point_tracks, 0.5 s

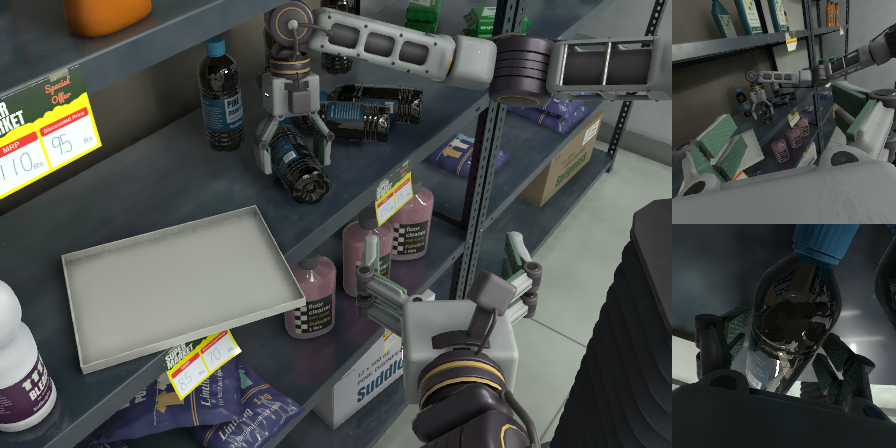R -73 -108 1151, 0 91 42, 92 -17 36, 92. L 95 28 614, 3 -60 80, 100 -2 -5, 112. Camera 698, 0 -76 -65
0: (289.8, 89.6, 1.101)
1: (260.6, 164.0, 1.131)
2: (322.3, 155.0, 1.171)
10: (455.4, 353.4, 0.518)
11: (513.5, 252.5, 0.611)
12: (367.4, 255.7, 0.618)

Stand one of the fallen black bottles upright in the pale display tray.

0: (290.2, 89.7, 1.101)
1: (271.1, 162.4, 1.137)
2: (312.5, 156.7, 1.164)
10: (455.4, 353.6, 0.518)
11: (513.5, 252.6, 0.611)
12: (367.3, 255.8, 0.617)
